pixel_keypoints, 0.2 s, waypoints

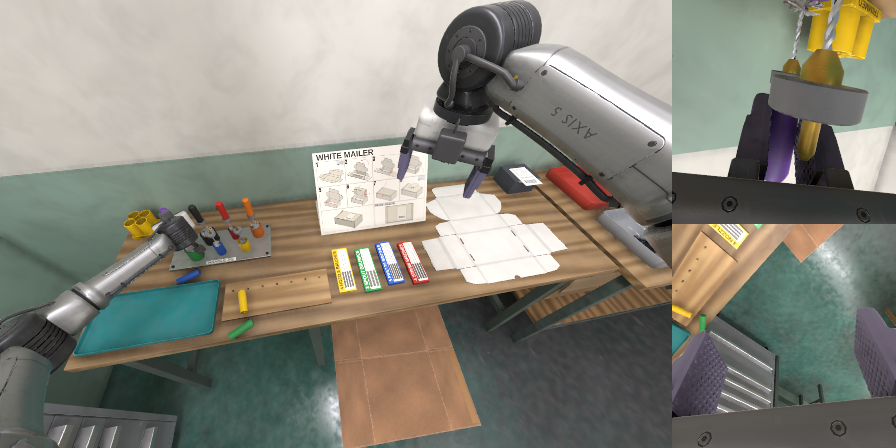R 161 -77 393, 0 65 76, 91 32 -27, 94. L -530 -9 787, -62 -20 76, -72 53 -45, 20. Camera 741, 0 -65 -76

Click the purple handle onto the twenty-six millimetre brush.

R628312498 L339504495330497499340490493
